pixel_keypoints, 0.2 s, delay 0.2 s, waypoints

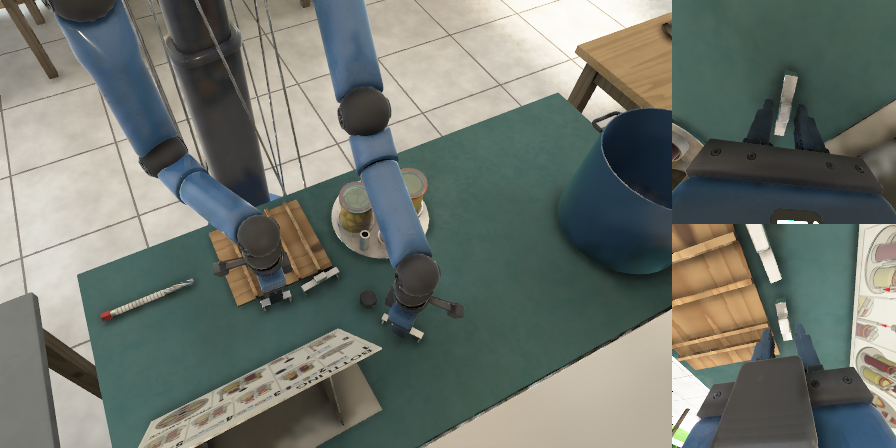R -136 143 1037, 0 55 84, 38 77 -51, 32. L 144 213 1025, 0 55 83, -49 73 -48, 32. Base. Camera 1013, 0 -55 -83

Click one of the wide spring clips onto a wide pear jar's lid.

R430557500 L573611500564652507568640492 B500500500
